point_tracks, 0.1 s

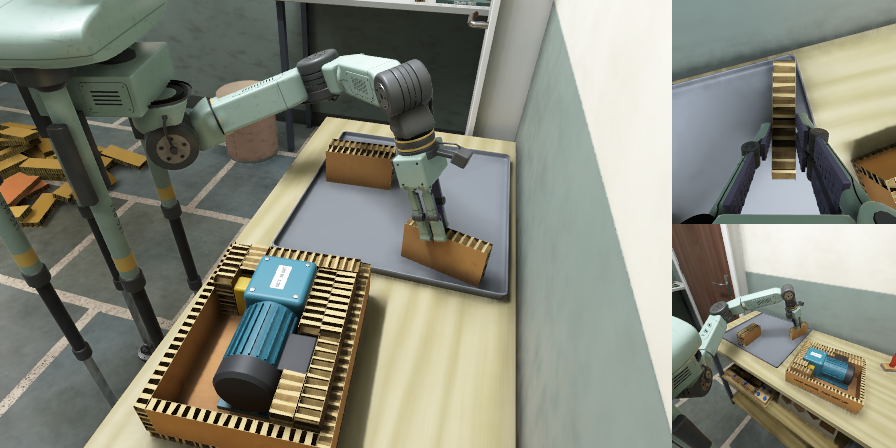R 177 2 785, 31 85 43, -54 53 -65, 28. Base. Camera 1490, 0 -78 -63
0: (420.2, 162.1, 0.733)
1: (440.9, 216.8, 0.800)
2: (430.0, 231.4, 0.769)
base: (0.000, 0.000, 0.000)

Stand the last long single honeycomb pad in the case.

0: (420.4, 160.1, 0.731)
1: (440.5, 216.0, 0.796)
2: (431.0, 228.7, 0.769)
